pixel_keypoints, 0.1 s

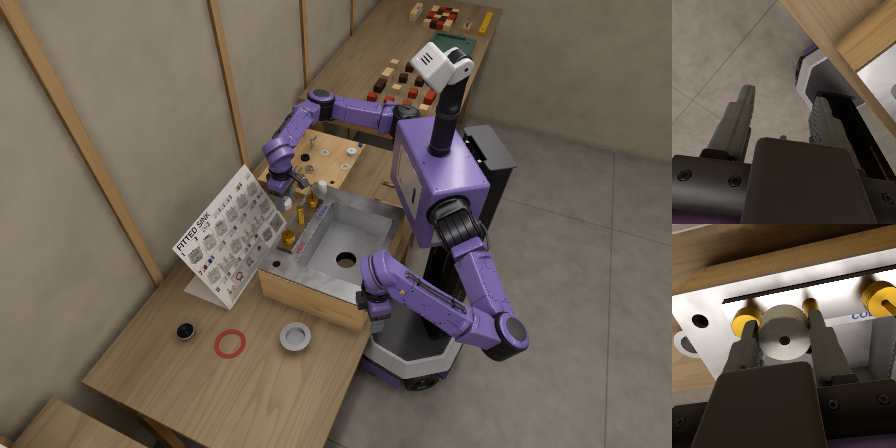R -164 -69 1410, 0 65 76, 41 -69 59, 43. L 94 237 1112, 0 65 76, -20 -74 64, 51. Base. Camera 1323, 0 -65 -76

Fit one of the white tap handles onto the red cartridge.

R446448475445496478453479475 L539600500 B500500500
